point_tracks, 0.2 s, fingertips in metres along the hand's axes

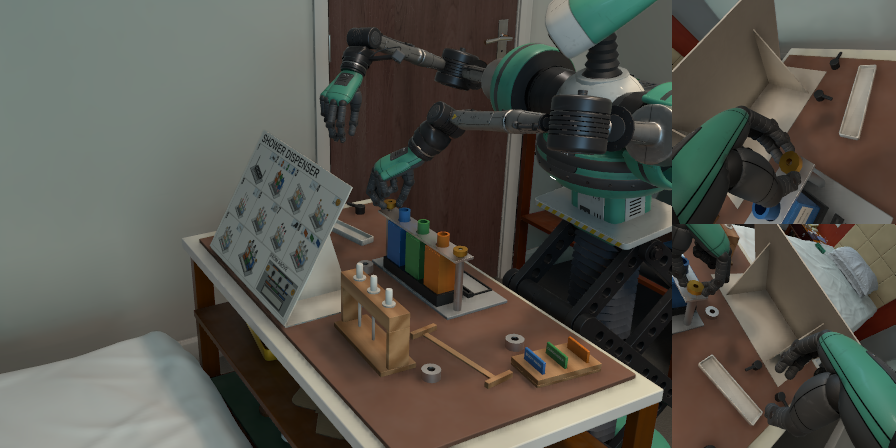R 22 -206 1902, 1 92 40, -54 34 -77, 37, tips 15 21 124, 24 73 125, 6 73 125, -10 40 67, -21 39 60. L 114 -47 1748, 0 86 51, 100 5 -8, 18, tips 16 -30 124, 23 -65 125, 5 -62 124, -10 -43 56, -22 -42 51. Base. Camera 1627, -1 -92 -40
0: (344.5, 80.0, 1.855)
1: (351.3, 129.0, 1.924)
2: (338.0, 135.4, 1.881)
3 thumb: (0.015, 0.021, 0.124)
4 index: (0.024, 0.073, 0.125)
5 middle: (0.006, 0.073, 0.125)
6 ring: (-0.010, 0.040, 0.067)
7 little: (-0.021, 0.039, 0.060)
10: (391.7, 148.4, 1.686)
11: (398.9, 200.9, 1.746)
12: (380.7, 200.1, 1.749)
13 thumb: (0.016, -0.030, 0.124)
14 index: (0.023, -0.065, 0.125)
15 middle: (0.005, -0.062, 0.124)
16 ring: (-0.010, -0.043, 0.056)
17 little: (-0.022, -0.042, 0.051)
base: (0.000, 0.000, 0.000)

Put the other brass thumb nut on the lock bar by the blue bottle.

0: (344.2, 80.1, 1.855)
1: (350.9, 129.1, 1.925)
2: (337.7, 135.5, 1.881)
5 middle: (0.006, 0.072, 0.125)
6 ring: (-0.011, 0.040, 0.066)
7 little: (-0.022, 0.039, 0.060)
10: (391.0, 149.4, 1.688)
11: (399.0, 201.9, 1.747)
12: (379.4, 201.1, 1.751)
13 thumb: (0.017, -0.028, 0.124)
14 index: (0.024, -0.067, 0.125)
15 middle: (0.005, -0.063, 0.124)
